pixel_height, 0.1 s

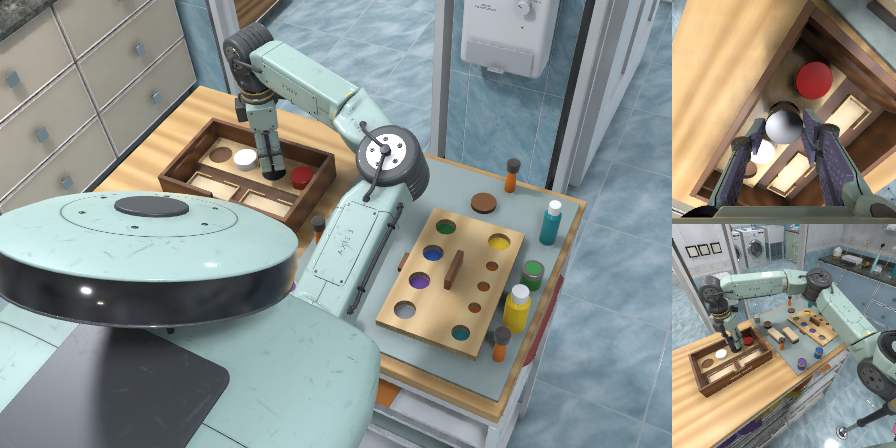R -201 925 1000, 0 100 0, 13 0 -99, 46. Base. Camera 997, -6 75 66, 100 8 0

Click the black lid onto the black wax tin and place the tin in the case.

R271158057500500500491 B500500500
